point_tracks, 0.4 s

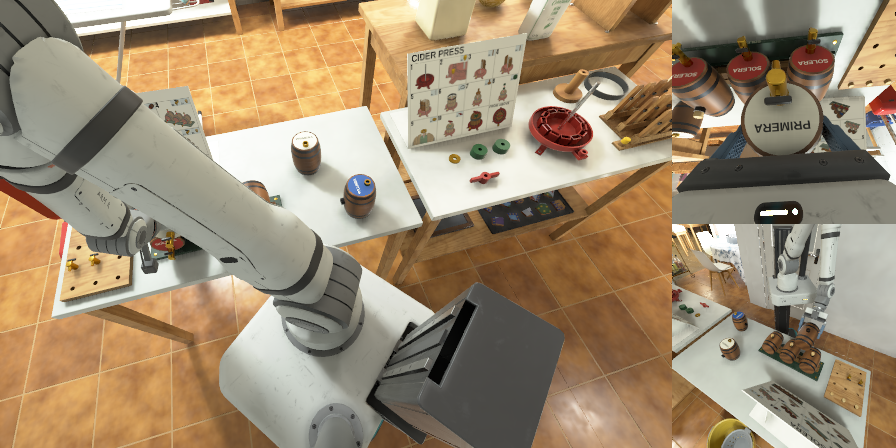R -411 -24 723, -18 -18 97, -96 23 -14, 98. Base. Head -55 61. Camera 833, 0 -49 -87
0: (143.7, 222.0, 0.607)
1: (190.4, 207.8, 0.731)
2: (140.1, 218.8, 0.715)
base: (0.000, 0.000, 0.000)
head: (-0.960, 1.064)

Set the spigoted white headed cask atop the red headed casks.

0: (153.3, 221.4, 0.651)
1: (192.3, 202.3, 0.769)
2: (149.0, 211.9, 0.756)
